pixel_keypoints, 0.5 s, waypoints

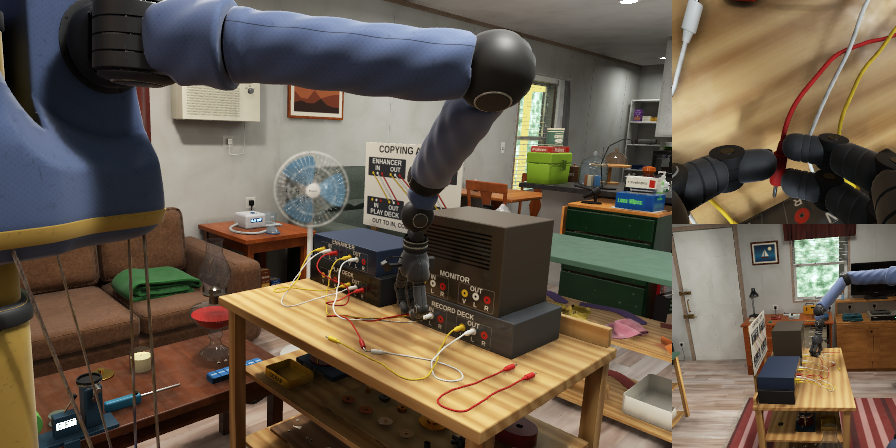R 191 227 1326, 0 94 35, -19 -35 92, 3, tips 0 -17 159, 15 8 160, -15 9 160. Base. Camera 1319, 3 -98 -18

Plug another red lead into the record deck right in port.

R598583510590643521585638513t500505498i500496498m500495497 B500500500
